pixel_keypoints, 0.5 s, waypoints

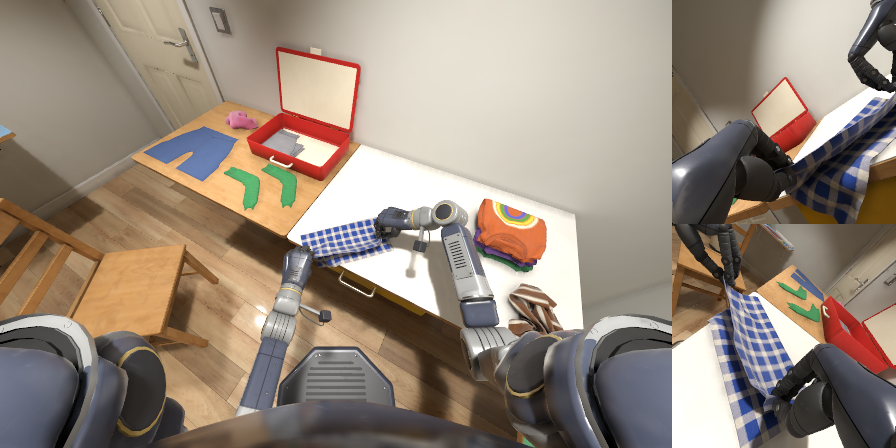R 149 36 747, -16 50 85, -85 -51 14, 0, tips 15 37 122, 22 49 125, 5 48 126, -12 47 122, -28 48 109. L -79 96 698, 13 -20 97, -12 97 21, 0, tips 17 -41 125, 22 -51 126, 6 -46 125, -12 -47 122, -28 -49 109. Base. Head 0 54. Camera 1431, 0 -58 -81

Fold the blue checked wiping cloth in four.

R556496511546526508541521509t504527486i497479489m499488493r500500500l500500500 L465581515475561514475548509t503462479i496524489m500511494r500499500l500499500 B500500500 E501500
